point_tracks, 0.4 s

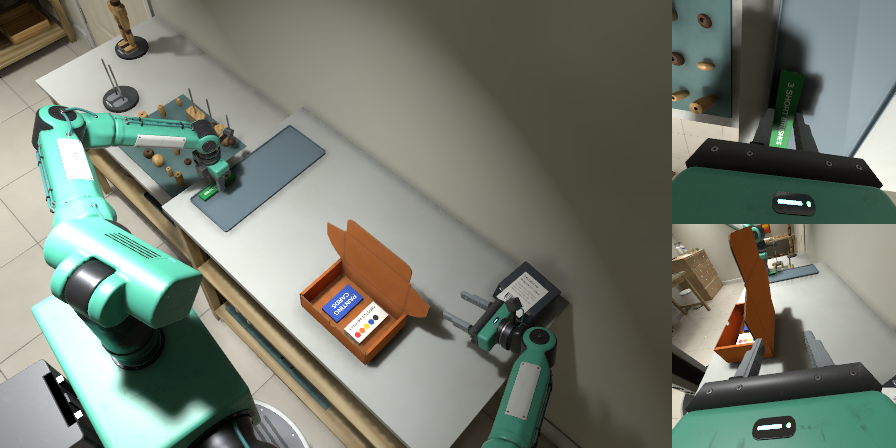R 285 193 1327, -69 -34 64, 68 -60 41, 60. L -358 -122 1702, -1 55 83, 73 57 -37, 29. Base. Camera 1380, 0 -55 -83
0: (501.2, 328.8, 1.251)
1: (446.2, 316.6, 1.311)
2: (466.3, 294.0, 1.344)
10: (208.8, 156.7, 1.602)
11: (221.3, 187.0, 1.693)
12: (210.7, 178.2, 1.711)
base: (0.000, 0.000, 0.000)

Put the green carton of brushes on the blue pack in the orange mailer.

0: (501.1, 328.8, 1.251)
1: (446.1, 316.6, 1.311)
2: (466.2, 294.0, 1.343)
10: (208.1, 140.2, 1.516)
11: (220.9, 172.6, 1.608)
12: (210.9, 164.2, 1.625)
